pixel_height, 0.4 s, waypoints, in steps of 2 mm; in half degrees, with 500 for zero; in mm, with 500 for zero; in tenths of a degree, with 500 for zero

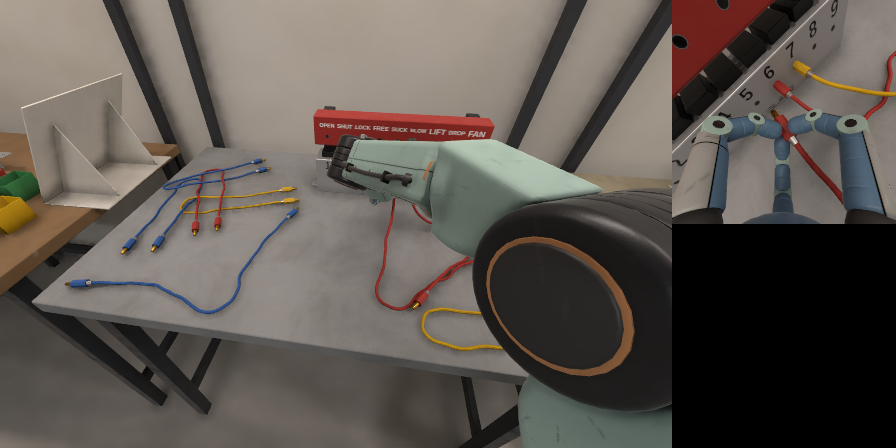R 147 375 567, 47 61 64, 20 63 -75, 11, tips 0 -11 129, 14 6 132, -13 5 132. Base. Camera 1318, 0 66 75, 100 0 0

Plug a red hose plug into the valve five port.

R390188458504492491489t500500501i488496492m511497493 B500500500
